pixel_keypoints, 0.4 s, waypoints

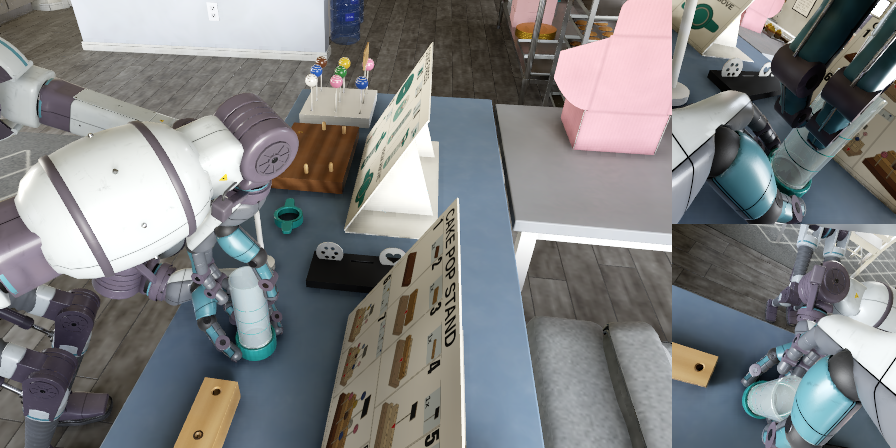R -135 96 767, 32 82 47, -86 5 51, 66, tips 21 15 153, 33 101 155, 9 101 154. L -132 183 838, 59 77 -25, -76 41 -51, 38, tips 22 -18 153, 21 -96 155, 9 -55 79. Base. Camera 667, -1 -80 -61

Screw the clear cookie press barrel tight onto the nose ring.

R365511479436580517382610481t500500500i500500500m500500500 L380579500407676505429656495t500488499i501512499m500500500
